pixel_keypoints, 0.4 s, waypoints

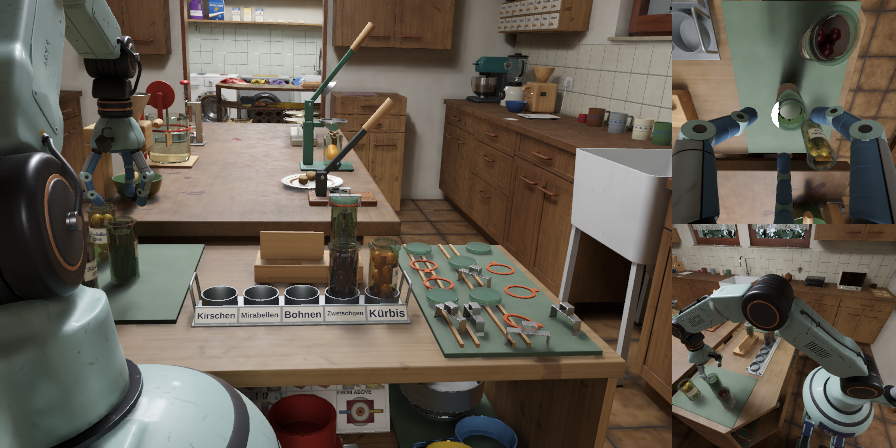R -401 -53 1063, -3 95 31, -91 -16 39, 70, tips 0 -42 147, 37 21 146, -37 22 146. Base. Camera 465, 3 -95 -30

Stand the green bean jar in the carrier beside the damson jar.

R279362500304462499265451501t500500500i500500500m500500500 B500500500
